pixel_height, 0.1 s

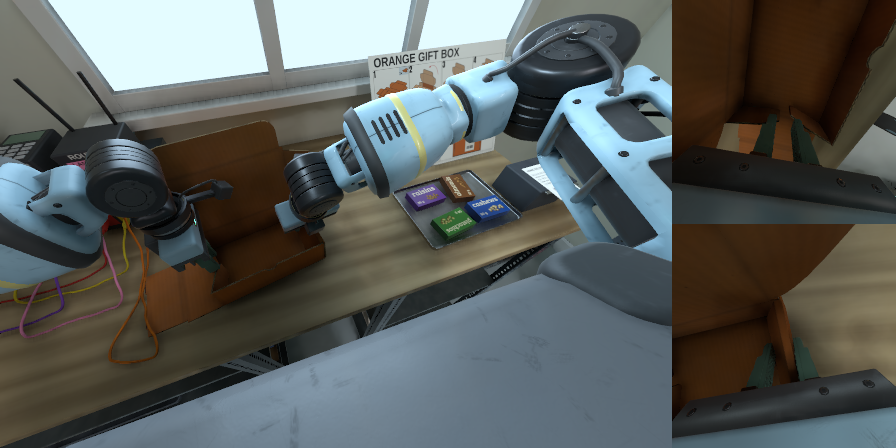R -74 413 315, -20 91 36, 88 1 47, 26. L -243 387 206, 1 100 2, 48 1 -87, 22. Base. Head -18 53. Camera 451, 0 80 60, 100 0 0

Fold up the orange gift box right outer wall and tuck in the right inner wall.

R303222032520500510501 L210260059499500500502 B500500500 E500500
